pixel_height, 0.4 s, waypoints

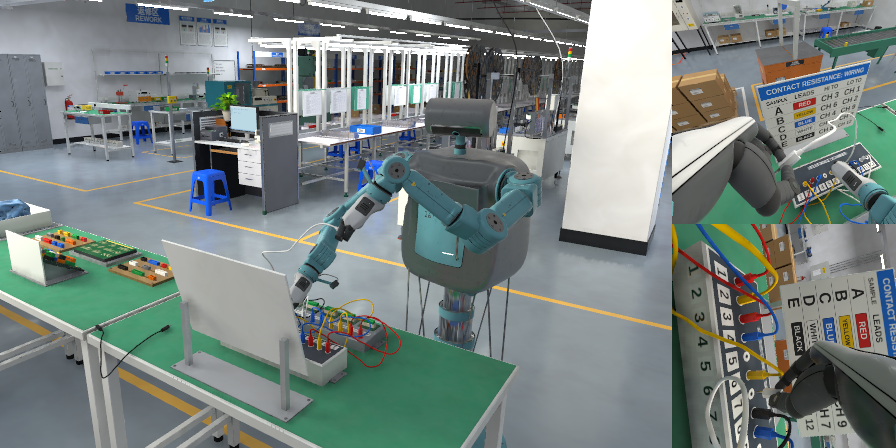R -157 715 1432, -57 82 3, -18 -9 -98, 0, tips 16 36 125, 17 57 126, 6 45 63. L 24 426 1315, -29 81 51, 52 -31 79, 1, tips 19 -35 106, 19 -56 107, 6 -45 62. Base. Camera 832, 0 28 96, 100 -1 0

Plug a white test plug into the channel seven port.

R279320108499500500501t504526489i504474487m500500500 L343236407500500500499t501485493i504517487m500500500 B500500500
